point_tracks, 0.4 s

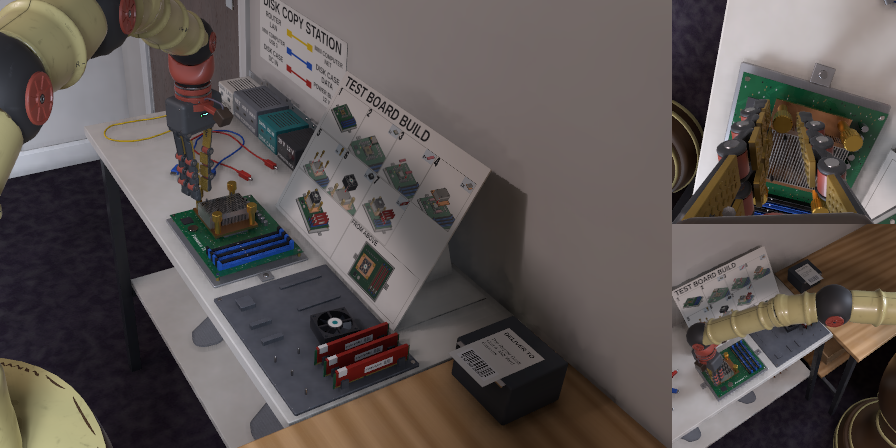R -256 -75 1458, -5 84 54, 65 -39 65, 23. Camera 830, 4 -83 -55
0: (194.2, 124.4, 1.393)
1: (188.7, 186.9, 1.444)
2: (206.2, 178.8, 1.472)

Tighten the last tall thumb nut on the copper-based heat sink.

0: (193.7, 124.2, 1.392)
1: (198.0, 185.1, 1.450)
2: (196.6, 179.8, 1.465)
